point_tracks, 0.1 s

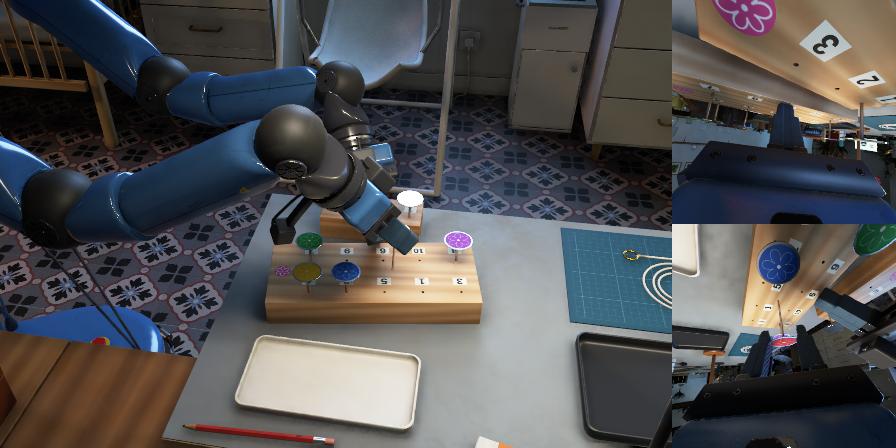R 75 10 861, 54 42 73, -50 -54 68, 35. L 54 16 954, 22 96 -16, 96 -19 20, 0. Camera 664, -2 -78 -62
0: (344.0, 187.2, 0.774)
1: (407.1, 243.2, 0.842)
2: (382.7, 219.2, 0.880)
10: (353.9, 153.0, 0.973)
11: (380.1, 232.8, 0.956)
12: (366.5, 235.6, 0.952)

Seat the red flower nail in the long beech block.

0: (371.3, 197.7, 0.758)
1: (425.4, 245.8, 0.838)
2: (416.0, 236.8, 0.852)
10: (354.0, 154.6, 0.975)
11: (379.8, 234.4, 0.958)
12: (366.1, 237.2, 0.954)
